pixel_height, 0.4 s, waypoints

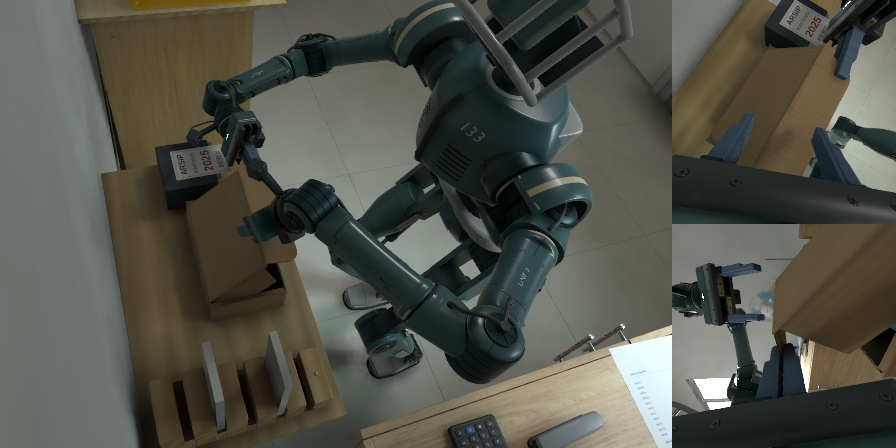R -4 875 653, 48 4 -87, -20 98 -7, 2. L 6 830 523, -32 86 40, 80 2 60, 69. Base. Camera 1036, 14 84 53, 99 -16 0

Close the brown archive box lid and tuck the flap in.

R259179148489500532498 L250206175495530490500
